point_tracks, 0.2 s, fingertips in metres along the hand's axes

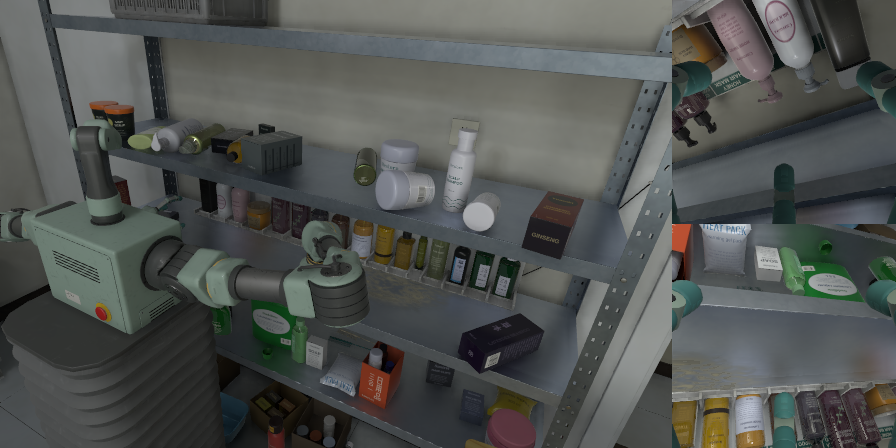R -66 189 1129, -14 66 74, -71 -59 39, 118, tips 0 -67 147, 58 33 147, -58 34 147. L -619 -51 1563, 52 -28 81, -85 -20 48, 106, tips 0 61 147, 53 -30 146, -53 -30 146. Base. Camera 1766, 5 -90 -44
0: (315.6, 266.0, 1.040)
1: (328.5, 307.9, 1.102)
2: (294.4, 275.3, 1.156)
3 thumb: (0.000, -0.067, 0.147)
4 index: (0.058, 0.033, 0.147)
5 middle: (-0.058, 0.034, 0.147)
10: (145.9, 218.3, 1.466)
11: (163.2, 206.8, 1.593)
12: (184.9, 212.9, 1.533)
13 thumb: (0.000, 0.061, 0.147)
14 index: (0.053, -0.030, 0.146)
15 middle: (-0.053, -0.030, 0.146)
base: (0.000, 0.000, 0.000)

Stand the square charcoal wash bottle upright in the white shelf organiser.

0: (315.6, 266.1, 1.040)
1: (328.5, 307.9, 1.102)
2: (294.5, 275.3, 1.156)
4 index: (0.059, 0.034, 0.146)
5 middle: (-0.059, 0.034, 0.146)
10: (137.5, 226.9, 1.426)
11: (154.8, 212.6, 1.551)
12: (177.4, 218.4, 1.492)
14 index: (0.053, -0.031, 0.147)
15 middle: (-0.052, -0.030, 0.146)
